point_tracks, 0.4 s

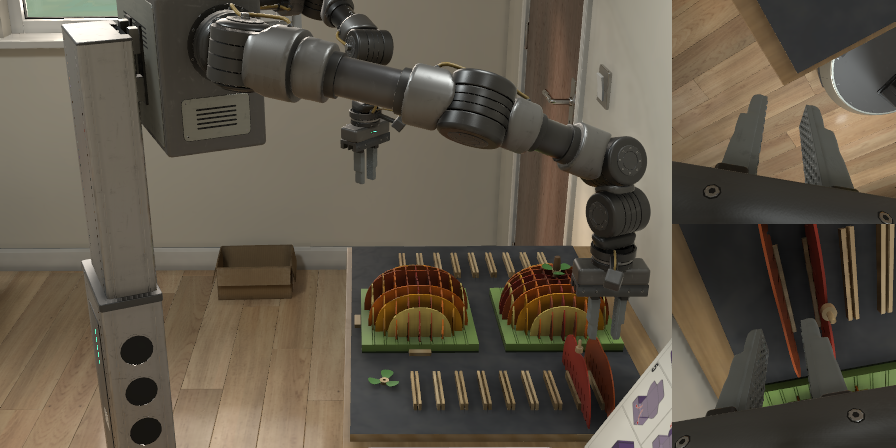R 435 173 1520, 1 92 39, -100 0 2, 26. L 66 -106 2072, 2 92 39, -69 29 -66, 26. Base. Camera 888, -2 -92 -39
0: (610.8, 262.7, 1.473)
1: (617.3, 329.4, 1.520)
2: (588.6, 329.4, 1.521)
10: (364.5, 122.7, 2.025)
11: (357.6, 177.6, 2.056)
12: (371.5, 172.3, 2.087)
base: (0.000, 0.000, 0.000)

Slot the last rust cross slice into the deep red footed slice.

0: (609.8, 265.8, 1.475)
1: (617.0, 332.5, 1.520)
2: (588.4, 332.7, 1.522)
10: (364.1, 122.6, 2.025)
11: (357.2, 177.5, 2.056)
12: (371.2, 172.2, 2.086)
